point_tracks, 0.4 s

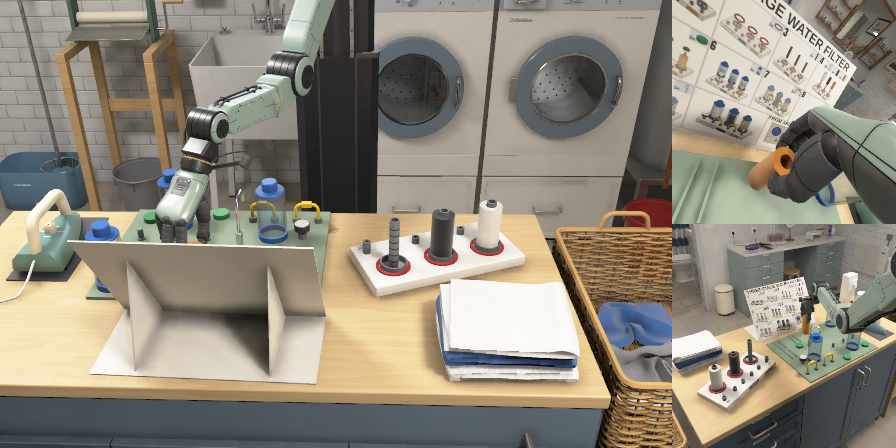R -298 57 1400, 2 86 51, -45 46 -76, 39, tips 20 25 149, 31 83 150, 8 84 150, -13 48 75. Camera 1725, -2 -86 -51
0: (183.6, 199.6, 1.339)
1: (199.8, 243.8, 1.423)
2: (182.1, 257.7, 1.378)
3: (0.020, 0.025, 0.149)
4: (0.031, 0.083, 0.150)
5: (0.008, 0.084, 0.150)
6: (-0.013, 0.048, 0.075)

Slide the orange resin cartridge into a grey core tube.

0: (186.7, 189.6, 1.330)
1: (200.6, 236.6, 1.407)
2: (187.7, 246.7, 1.373)
3: (0.021, 0.044, 0.145)
4: (0.030, 0.072, 0.148)
5: (0.008, 0.074, 0.147)
6: (-0.013, 0.049, 0.071)
